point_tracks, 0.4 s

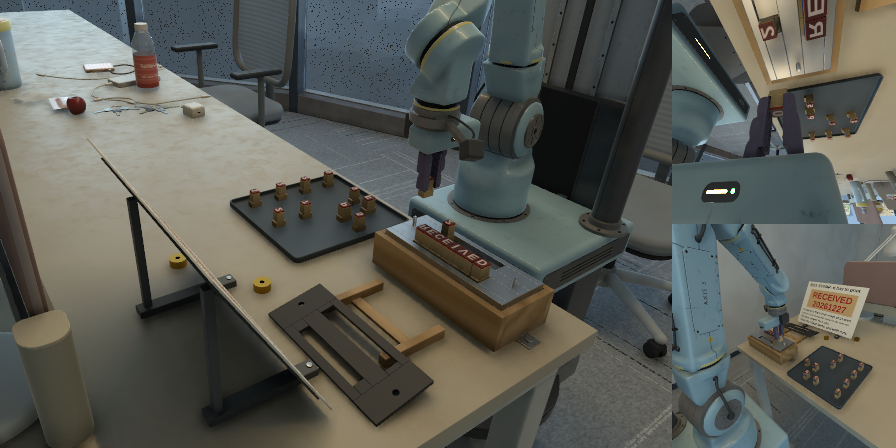R 132 -63 804, -5 87 50, -81 26 -52, 13. Camera 1211, 5 -87 -49
0: (435.9, 100.3, 0.744)
1: (432.8, 177.8, 0.812)
2: (416.5, 182.6, 0.795)

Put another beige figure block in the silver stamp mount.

0: (471.0, 121.8, 0.699)
1: (463.4, 202.6, 0.765)
2: (449.8, 207.3, 0.751)
